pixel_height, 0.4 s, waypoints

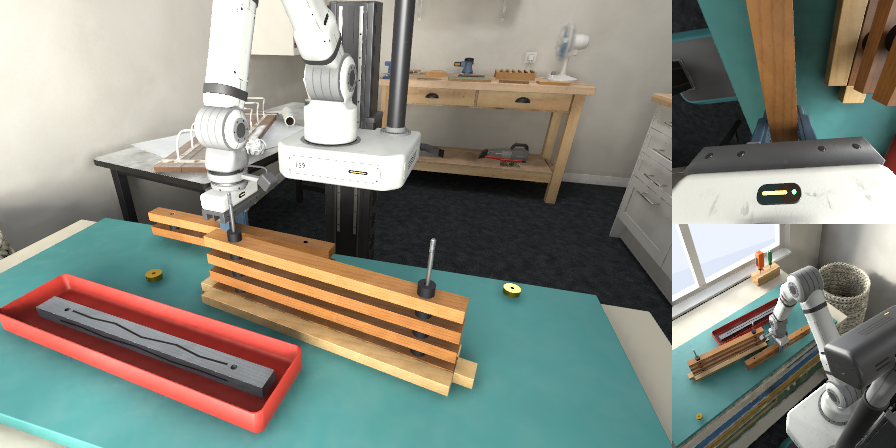R -189 375 648, 0 100 0, -37 0 -93, 30. Base. Camera 429, 0 45 89, 100 -1 0

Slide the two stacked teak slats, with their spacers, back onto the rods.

R245202160500503500471
